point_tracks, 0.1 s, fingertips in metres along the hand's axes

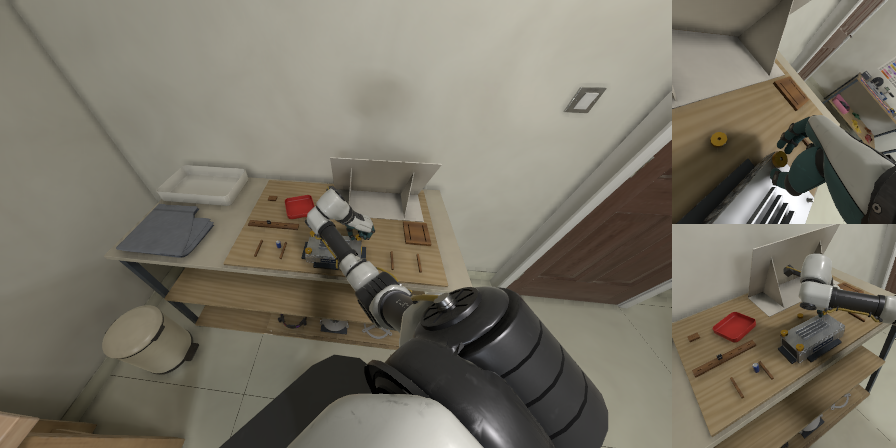R 86 46 845, 0 70 72, 97 -16 16, 31, tips 15 24 124, 24 70 125, 6 69 125, -10 40 66, -21 39 60. Base. Head -39 45. Camera 719, 0 -70 -72
0: (360.4, 212.0, 0.759)
1: (351.3, 236.5, 0.841)
2: (364.1, 234.2, 0.849)
3 thumb: (0.015, 0.024, 0.124)
4 index: (0.024, 0.070, 0.125)
5 middle: (0.006, 0.069, 0.125)
6 ring: (-0.010, 0.040, 0.066)
7 little: (-0.021, 0.039, 0.060)
base: (0.000, 0.000, 0.000)
head: (-0.681, 0.792)

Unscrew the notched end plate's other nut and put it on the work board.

0: (360.1, 212.2, 0.759)
1: (352.0, 236.5, 0.841)
2: (362.9, 234.5, 0.849)
3 thumb: (0.015, 0.028, 0.124)
4 index: (0.024, 0.066, 0.125)
5 middle: (0.006, 0.065, 0.125)
7 little: (-0.022, 0.039, 0.059)
